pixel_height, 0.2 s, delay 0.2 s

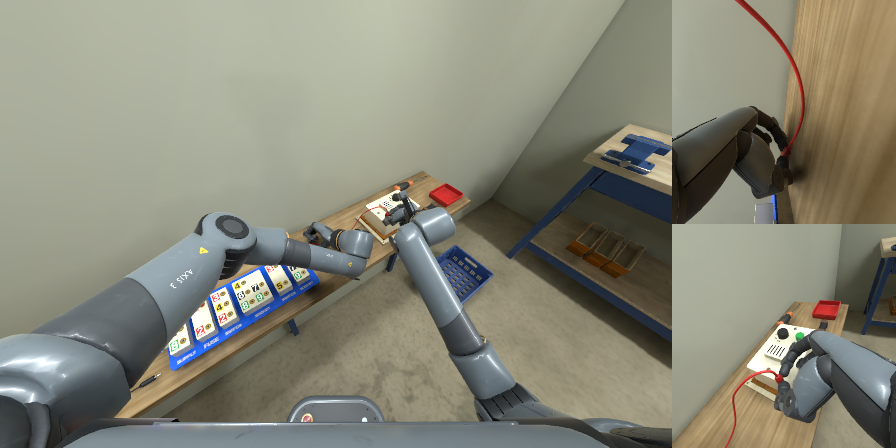R 162 508 486, -59 70 40, 67 15 72, 0, tips 17 34 109, 25 54 109, 6 45 63, -14 44 56. L -96 618 461, -72 68 -9, 30 20 -93, 0, tips 16 -35 107, 25 -56 109, 6 -44 66, -13 -41 59. Base. Head 0 48. Camera 625, 0 74 67, 100 0 0

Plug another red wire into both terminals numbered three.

R386216143500510501500t503513494i499488492m500500501r500500500 L306237051508493485500t503485492i499515490m500500496r500498497 B500500500
